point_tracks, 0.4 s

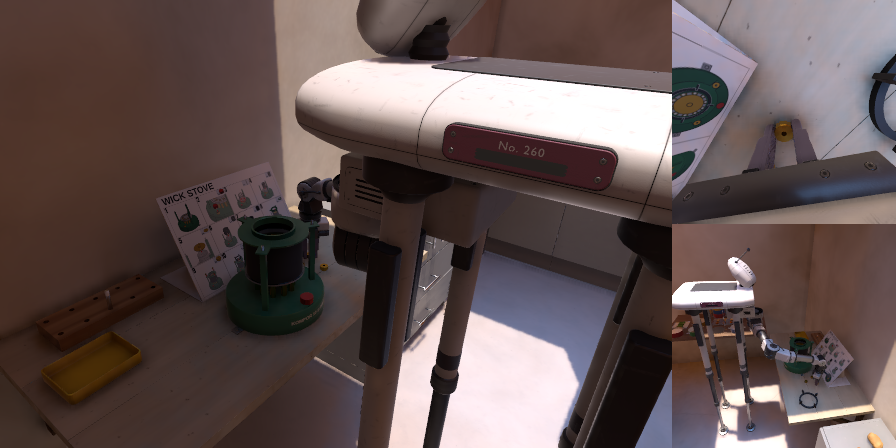R -83 97 1426, -3 90 44, 97 -7 22, 23. Base. Camera 725, 3 -90 -44
0: (309.4, 219.5, 1.373)
1: (302.5, 253.5, 1.421)
2: (315.7, 252.4, 1.431)
base: (0.000, 0.000, 0.000)

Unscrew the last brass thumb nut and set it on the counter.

0: (309.4, 219.8, 1.373)
1: (300.5, 254.0, 1.420)
2: (317.7, 252.5, 1.433)
